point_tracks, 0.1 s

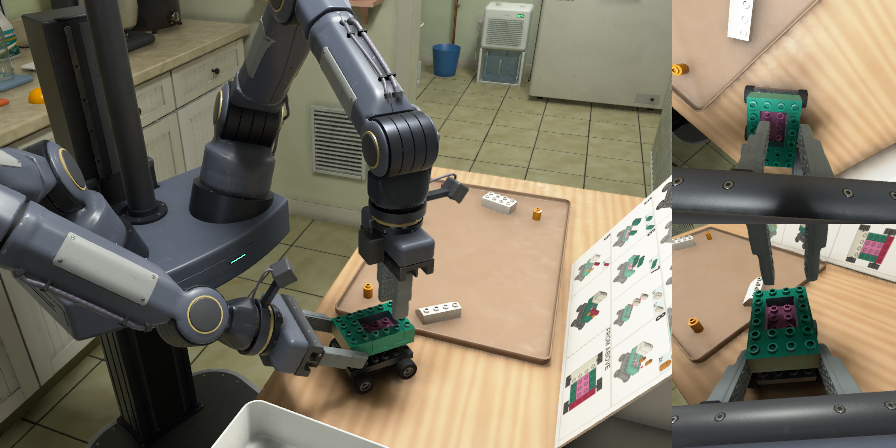R 13 161 814, 81 24 54, 39 47 -79, 63. L 76 101 794, 1 86 51, 39 46 -80, 29. Base. Camera 609, -1 -86 -51
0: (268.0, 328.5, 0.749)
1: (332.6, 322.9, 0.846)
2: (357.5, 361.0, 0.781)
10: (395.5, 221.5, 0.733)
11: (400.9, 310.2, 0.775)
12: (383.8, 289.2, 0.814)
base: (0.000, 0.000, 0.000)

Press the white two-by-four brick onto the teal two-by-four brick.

0: (268.3, 329.6, 0.749)
1: (334.1, 326.7, 0.843)
2: (355.8, 360.3, 0.785)
10: (411.1, 204.5, 0.765)
11: (414.6, 290.7, 0.806)
12: (399.1, 271.0, 0.846)
